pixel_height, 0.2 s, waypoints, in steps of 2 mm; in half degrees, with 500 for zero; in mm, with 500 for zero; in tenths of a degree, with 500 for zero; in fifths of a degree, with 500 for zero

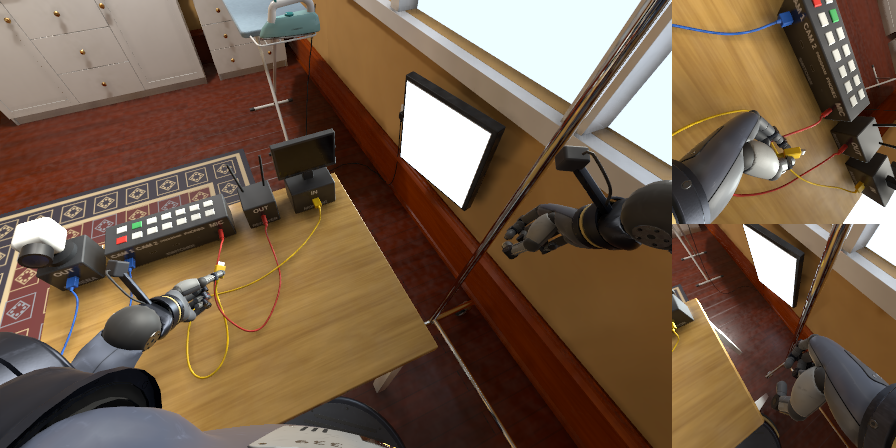R 283 446 279, -53 85 -2, 51 34 79, 11, tips 17 28 106, 17 66 108, 6 43 74, -10 40 66, -22 39 59. L -283 597 300, 58 39 72, 65 -75 -12, 1, tips 15 -35 125, 17 -56 126, 6 -45 63, -10 -43 56, -22 -42 51. Base. Head 12 53. Camera 1450, -2 80 59, 100 2 0

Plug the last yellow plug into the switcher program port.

R503244502499500500499t499500500i500500500m500500500r500500500l500500500 L194270421495482469499t502485495i502515494m500500500r500500500l501501502 B500500500
